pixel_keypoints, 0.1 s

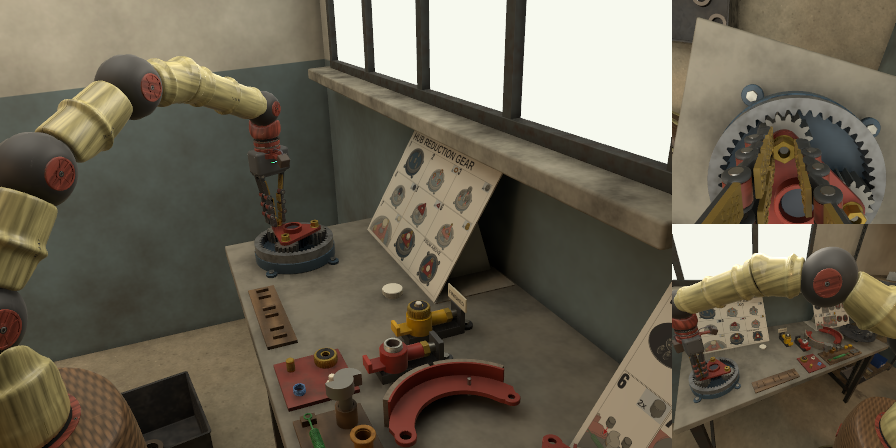R -154 -20 1442, 8 92 39, 81 -29 51, 18. Camera 1432, -8 -92 -39

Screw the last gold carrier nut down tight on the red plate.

R434421500434488506445486493
